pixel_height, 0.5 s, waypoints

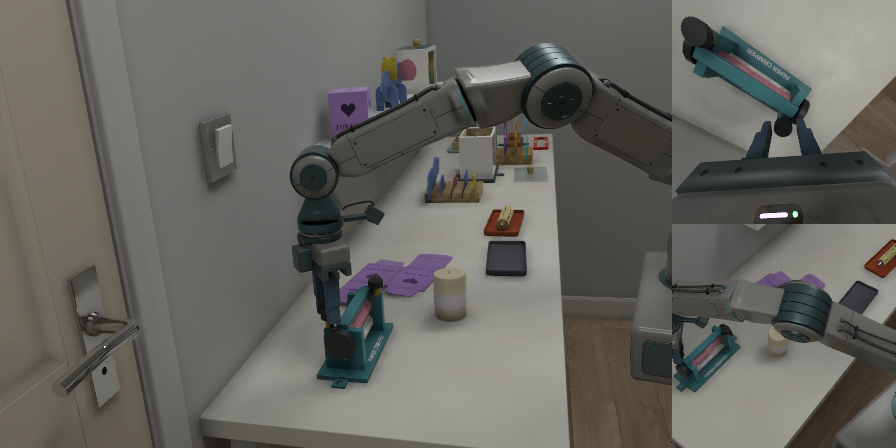R -49 436 953, -1 100 0, 37 0 -93, 35. Base. Camera 543, -3 30 96, 100 8 0

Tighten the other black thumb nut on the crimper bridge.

R327310107501380501500 B500500500
